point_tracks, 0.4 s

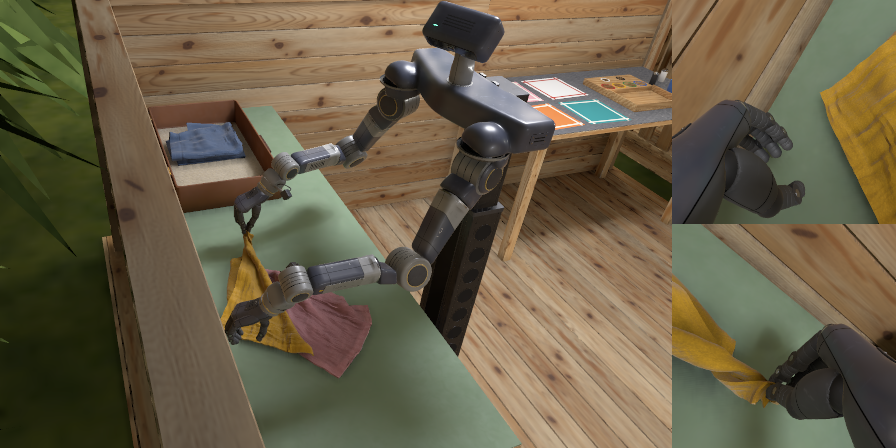R -284 13 1819, -16 83 54, -91 10 -41, 0, tips 20 42 125, 22 55 127, 5 40 122, -13 47 122, -27 49 109. L -217 278 1446, -8 81 58, 98 16 -9, 34, tips 15 -22 124, 21 -71 125, 4 -71 125, -12 -72 121, -27 -74 109. Base. Camera 1165, 9 -81 -58
0: (247.9, 194.9, 1.754)
1: (248.1, 227.0, 1.823)
2: (241.9, 227.6, 1.815)
3: (0.020, 0.042, 0.125)
4: (0.022, 0.055, 0.127)
5: (0.005, 0.040, 0.122)
6: (-0.013, 0.047, 0.122)
7: (-0.027, 0.049, 0.109)
10: (248.1, 298.5, 1.377)
11: (258.9, 335.7, 1.444)
12: (237.9, 331.7, 1.449)
13: (0.015, -0.022, 0.124)
14: (0.021, -0.071, 0.125)
15: (0.004, -0.071, 0.125)
16: (-0.012, -0.072, 0.121)
17: (-0.027, -0.074, 0.109)
base: (0.000, 0.000, 0.000)

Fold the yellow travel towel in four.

0: (251.3, 199.8, 1.733)
1: (251.4, 232.1, 1.802)
2: (245.2, 232.7, 1.794)
3: (0.022, 0.086, 0.095)
4: (0.018, 0.023, 0.111)
5: (0.006, 0.034, 0.117)
6: (-0.013, 0.048, 0.122)
7: (-0.027, 0.050, 0.109)
10: (247.8, 298.4, 1.377)
11: (258.7, 335.6, 1.444)
12: (237.5, 331.7, 1.449)
14: (0.021, -0.072, 0.125)
15: (0.004, -0.072, 0.125)
16: (-0.013, -0.072, 0.121)
17: (-0.027, -0.073, 0.109)
base: (0.003, -0.029, 0.002)
